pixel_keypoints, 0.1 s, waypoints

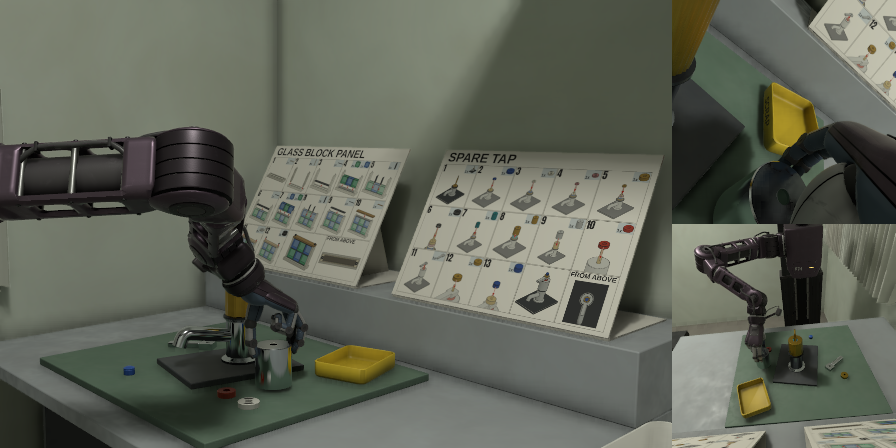R -97 191 1197, -1 99 11, 86 -5 52, 50, tips 13 9 104, 20 71 105, 5 71 105, -8 34 48, -18 34 43. Camera 1202, 1 -99 -11

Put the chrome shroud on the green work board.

R436572500420691503452684497t500502500i500500500m500500500r500500501l500500500
